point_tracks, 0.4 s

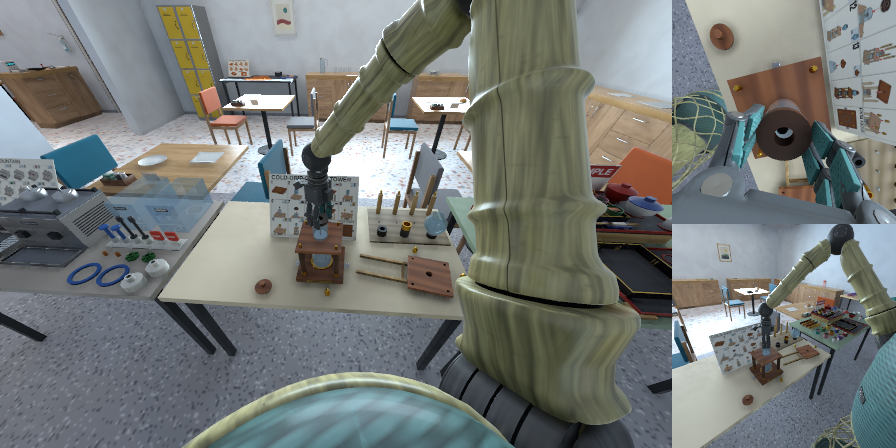R -58 -22 800, -1 75 66, 56 -54 63, 61. Base. Head -27 41. Camera 771, 0 -76 -66
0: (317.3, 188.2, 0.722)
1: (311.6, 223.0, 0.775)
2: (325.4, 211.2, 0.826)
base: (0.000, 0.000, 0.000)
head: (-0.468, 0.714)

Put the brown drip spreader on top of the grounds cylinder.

0: (317.0, 188.2, 0.722)
1: (310.0, 224.3, 0.770)
2: (326.4, 210.2, 0.831)
